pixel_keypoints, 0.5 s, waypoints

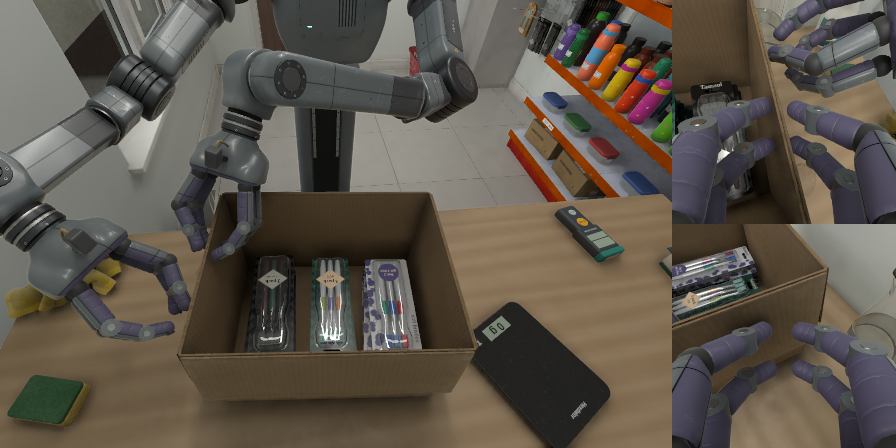R -243 131 478, 67 66 34, -39 70 -60, 19, tips 23 -21 177, 22 18 176, -22 18 176, -22 -18 176. L -203 31 537, -30 94 14, -95 -31 -1, 14, tips 22 12 172, 22 -22 178, -22 -18 174, -22 14 177. Camera 657, 2 -64 -77

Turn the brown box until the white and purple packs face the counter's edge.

R217473365316554377295585379t499502499i500500500m500500500r500500500 L398350375350455392398484380t500526504i500483497m500476502r500525499
